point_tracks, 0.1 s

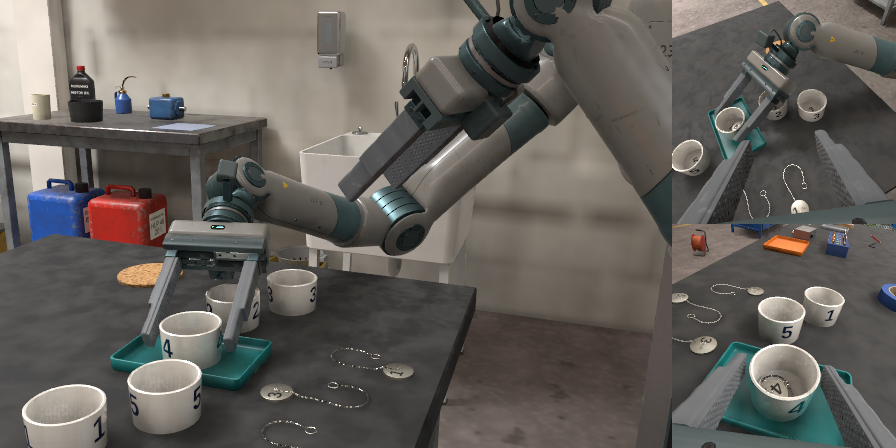R -166 127 751, -10 69 -71, -99 -4 10, 83. L 43 -47 702, -56 55 62, 63 -20 75, 70. Camera 360, 1 -96 -27
0: (214.2, 257.2, 0.837)
1: (233.8, 336.5, 0.746)
2: (146.0, 331.2, 0.756)
10: (449.6, 104.2, 0.628)
11: (398.2, 172.8, 0.736)
12: (349.0, 185.6, 0.668)

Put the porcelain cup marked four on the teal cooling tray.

0: (213.6, 257.2, 0.836)
1: (235.8, 336.7, 0.745)
2: (143.2, 331.3, 0.756)
10: (449.3, 104.5, 0.628)
11: (397.9, 173.0, 0.736)
12: (348.7, 185.9, 0.668)
